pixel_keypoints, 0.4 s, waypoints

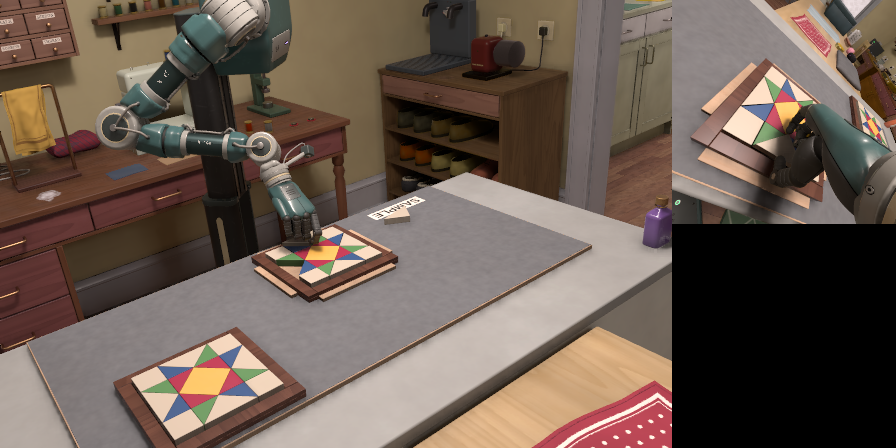R -68 39 1412, 9 90 43, 58 30 -76, 24, tips 16 19 107, 16 74 108, 6 43 69, -10 41 61, -21 40 55. Base. Camera 664, -9 -90 -42

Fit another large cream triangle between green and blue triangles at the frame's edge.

R462454501464523499474531503t500502499i500498500m500500500r500500501l501500500
